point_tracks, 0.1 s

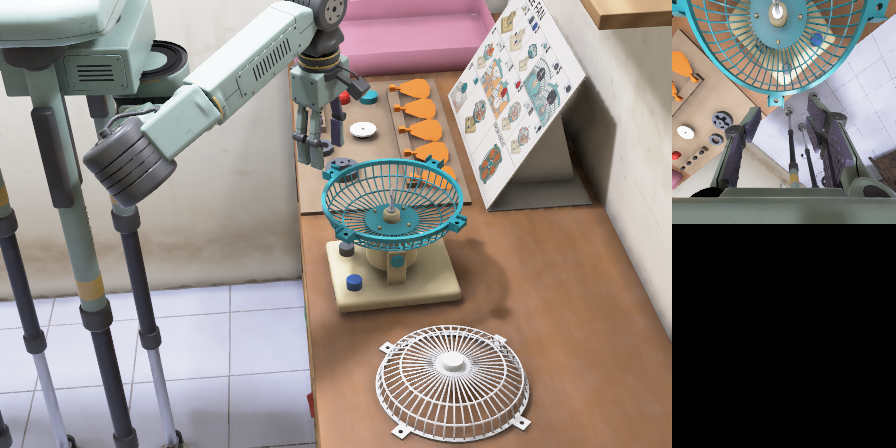R -19 -124 1631, 4 79 61, -59 51 -63, 58. Base. Camera 1084, -3 -81 -59
0: (319.4, 78.3, 1.558)
1: (337.6, 133.7, 1.655)
2: (308.2, 156.4, 1.606)
base: (0.000, 0.000, 0.000)

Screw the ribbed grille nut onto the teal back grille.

0: (318.5, 65.8, 1.614)
1: (328.9, 118.3, 1.717)
2: (314.4, 143.2, 1.658)
